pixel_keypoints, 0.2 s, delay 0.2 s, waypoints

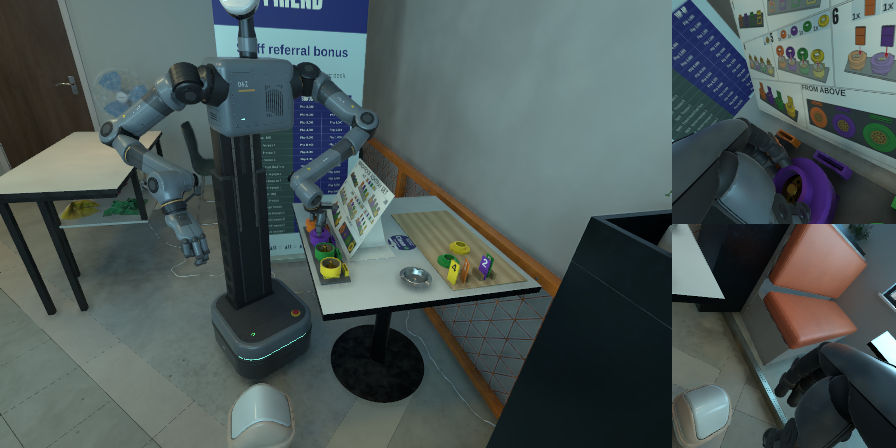R -402 93 982, -7 88 47, 70 38 -60, 34, tips 17 22 123, 26 72 125, 6 72 124, -13 40 67. L -65 22 1333, -5 88 48, -16 46 -87, 38, tips 23 -20 123, 26 -76 125, 6 -74 124, -14 -43 56. Base. Camera 1484, 5 -88 -48

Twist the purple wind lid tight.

R355492499356540503366554498t500500500i500500500r500500500 L483465500480513496484501504t500501500i500499500m500499500r500501500 B500500500
